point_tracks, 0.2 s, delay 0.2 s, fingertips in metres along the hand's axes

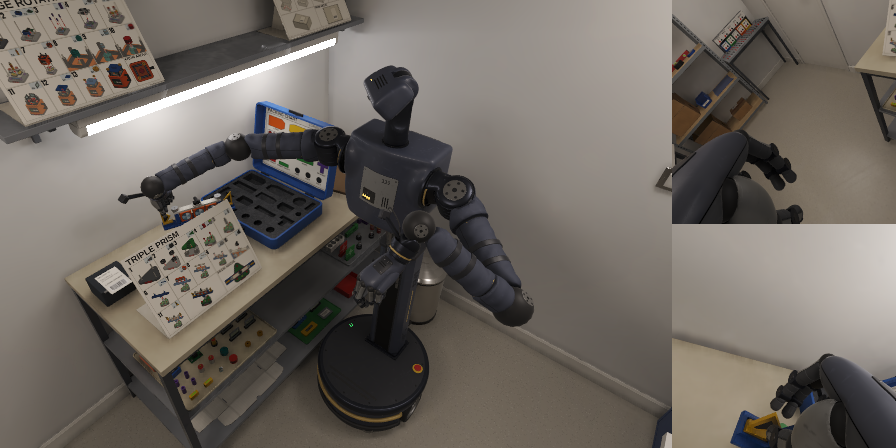R -644 -44 1589, 4 71 71, -39 -64 66, 13, tips 15 33 125, 23 61 126, 6 61 125, -10 41 66, -21 39 59. L 86 181 1044, -2 77 64, 85 -32 41, 21, tips 15 -29 125, 24 -65 125, 7 -65 125, -10 -41 66, -21 -39 60. Base. Camera 1192, 2 -77 -64
0: (151.7, 186.6, 1.504)
1: (163.4, 214.0, 1.578)
2: (162.3, 208.5, 1.599)
3 thumb: (0.015, 0.033, 0.125)
4 index: (0.023, 0.061, 0.126)
5 middle: (0.006, 0.061, 0.125)
6 ring: (-0.010, 0.041, 0.066)
7 little: (-0.021, 0.039, 0.059)
10: (373.6, 261.9, 0.967)
11: (376.7, 293.2, 1.052)
12: (362.9, 299.8, 1.035)
13 thumb: (0.015, -0.029, 0.125)
14 index: (0.024, -0.065, 0.125)
15 middle: (0.007, -0.065, 0.125)
16 ring: (-0.010, -0.041, 0.066)
17 little: (-0.021, -0.039, 0.060)
base: (0.000, 0.000, 0.000)

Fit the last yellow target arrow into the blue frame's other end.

0: (148.9, 174.4, 1.458)
1: (161.8, 206.0, 1.520)
2: (159.3, 195.3, 1.564)
3 thumb: (0.015, 0.012, 0.125)
4 index: (0.023, 0.081, 0.126)
5 middle: (0.006, 0.081, 0.125)
10: (373.9, 261.7, 0.967)
11: (377.0, 293.1, 1.052)
12: (363.1, 299.7, 1.035)
13 thumb: (0.015, -0.028, 0.125)
14 index: (0.024, -0.066, 0.126)
17 little: (-0.022, -0.039, 0.059)
